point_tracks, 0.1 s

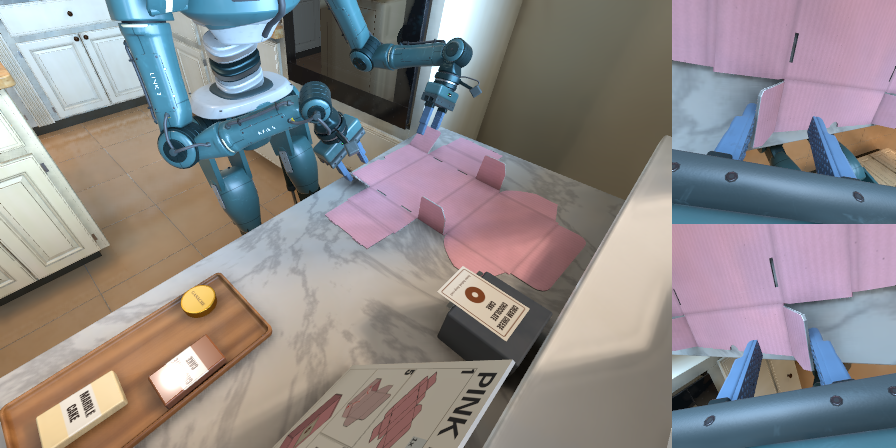R 47 -138 805, 42 47 78, -65 75 -11, 48. L 258 -262 940, -30 90 33, -68 5 -73, 53. Base. Camera 511, 1 -72 -69
0: (333.7, 132.7, 0.712)
1: (363.4, 156.1, 0.809)
2: (345.4, 176.7, 0.802)
10: (442.9, 87.1, 0.900)
11: (419.5, 128.6, 0.913)
12: (431.7, 132.6, 0.966)
base: (0.000, 0.000, 0.000)

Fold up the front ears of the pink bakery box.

0: (339.2, 123.3, 0.709)
1: (367.3, 149.2, 0.805)
2: (351.5, 167.4, 0.799)
10: (441.0, 82.5, 0.881)
11: (418.3, 125.4, 0.899)
12: (428.7, 128.9, 0.943)
